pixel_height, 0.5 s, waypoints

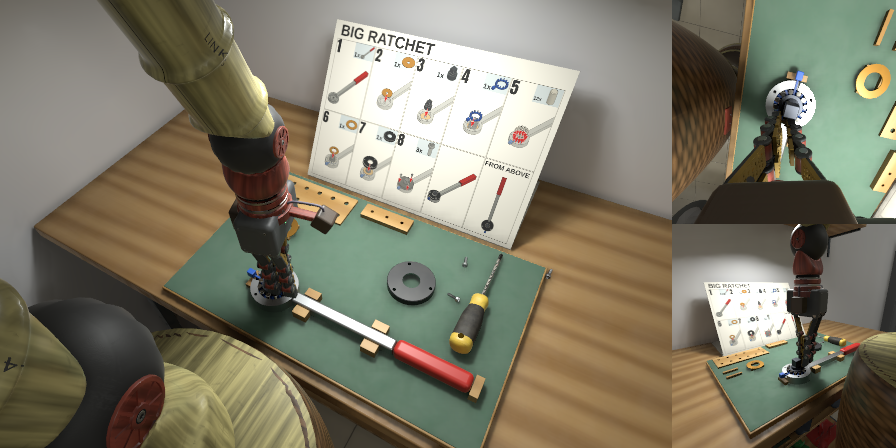R -115 588 403, 0 100 -1, 26 1 97, 6. Camera 654, -4 75 66, 100 6 0

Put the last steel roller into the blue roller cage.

R283283060500500500494
